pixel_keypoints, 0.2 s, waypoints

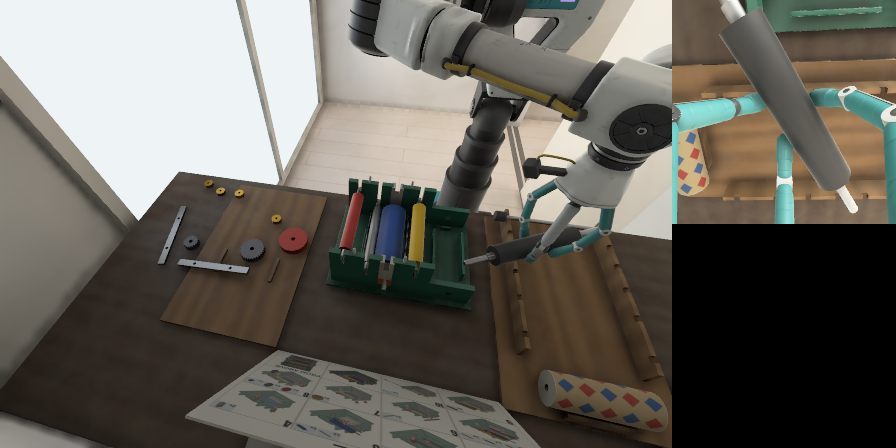R 358 46 547, 3 65 76, 71 -55 44, 41, tips 0 -24 199, 26 17 203, -22 13 199. Base. Camera 644, -4 -63 -77

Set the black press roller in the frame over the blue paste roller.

R677439558649524549652498548t500505499i487491497m506499499 B500500500
